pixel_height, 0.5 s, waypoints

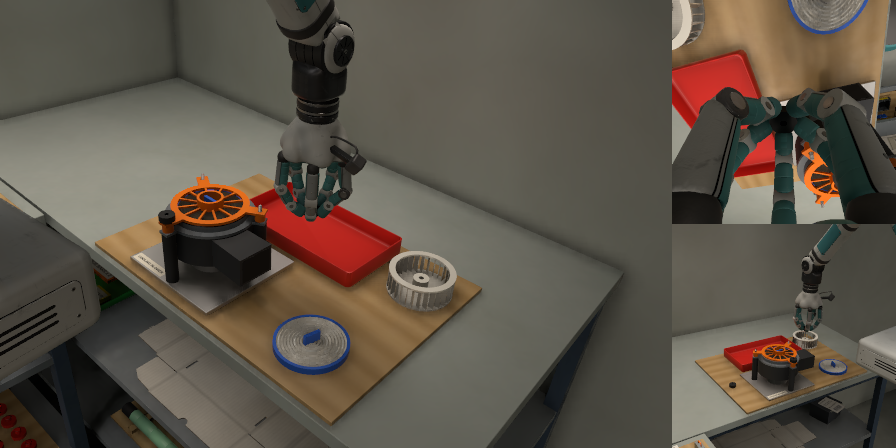R -4 473 792, 0 100 0, -95 0 32, 19, tips 0 -18 146, 17 -6 146, 10 13 146, -11 14 146, -18 -6 146. Base. Camera 652, 4 53 84, 100 -7 0

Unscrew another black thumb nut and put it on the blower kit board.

R346250125499630499485t500510495i486504492m491490493r511488491l514503492 B500500500
